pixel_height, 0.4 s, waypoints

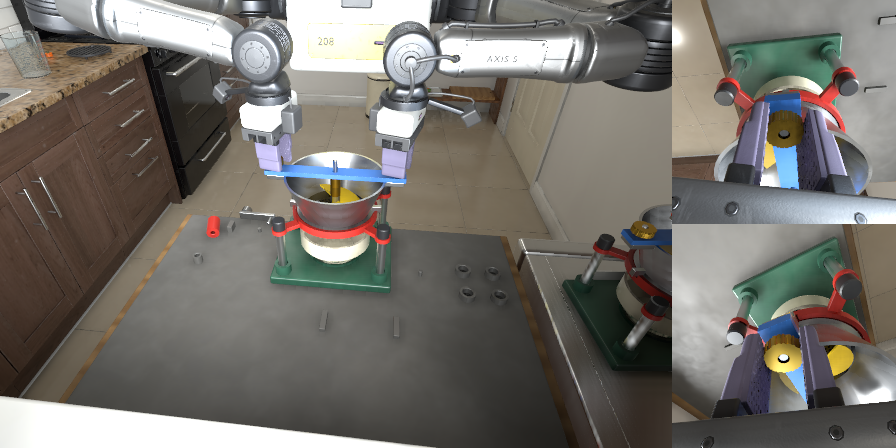R -103 326 609, 0 100 1, 36 -1 93, 26. L 100 325 586, 0 100 0, -39 0 -92, 25. Base. Camera 549, 0 61 79, 100 0 0

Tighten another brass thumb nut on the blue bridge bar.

R274157223500531500474 L396163224500531500475 B500500500
